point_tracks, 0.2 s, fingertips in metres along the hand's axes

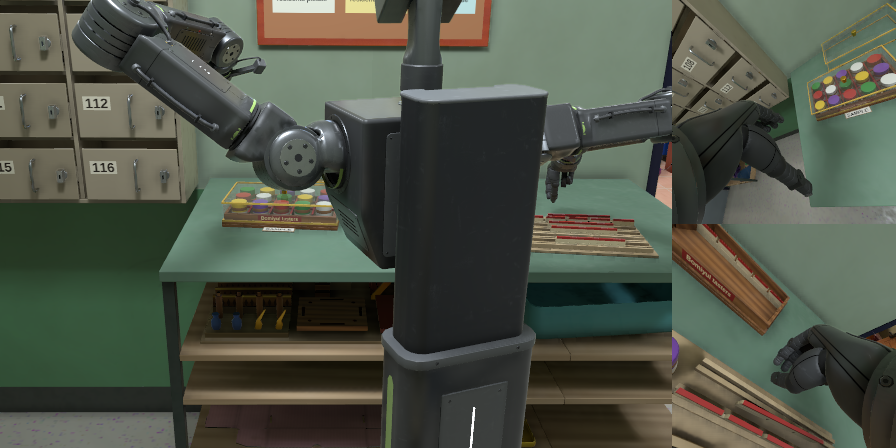R 527 -67 1724, 1 93 37, 15 -37 92, 8, tips 13 29 104, 20 50 105, 5 50 105, -8 34 55, -18 33 50. L -236 -193 1427, -1 94 34, 36 32 -88, 81, tips 13 10 103, 18 -89 104, 3 -90 105, -11 -90 102, -24 -88 86. Base. Camera 581, 1 -94 -34
0: (557.0, 147.5, 1.680)
1: (552.6, 197.3, 1.711)
2: (551.2, 193.4, 1.737)
3 thumb: (0.013, 0.029, 0.104)
4 index: (0.020, 0.050, 0.105)
5 middle: (0.005, 0.050, 0.105)
6 ring: (-0.008, 0.034, 0.055)
7 little: (-0.018, 0.033, 0.050)
10: (214.8, 66.2, 1.386)
11: (223.3, 132.0, 1.382)
12: (212.7, 122.1, 1.471)
13 thumb: (0.013, 0.010, 0.103)
14 index: (0.018, -0.089, 0.104)
15 middle: (0.003, -0.090, 0.105)
16 ring: (-0.011, -0.090, 0.102)
17 little: (-0.024, -0.088, 0.086)
base: (0.000, 0.000, 0.000)

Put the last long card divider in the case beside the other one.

0: (578.2, 153.2, 1.636)
1: (572.9, 204.6, 1.664)
2: (570.6, 200.8, 1.691)
6 ring: (-0.008, 0.034, 0.056)
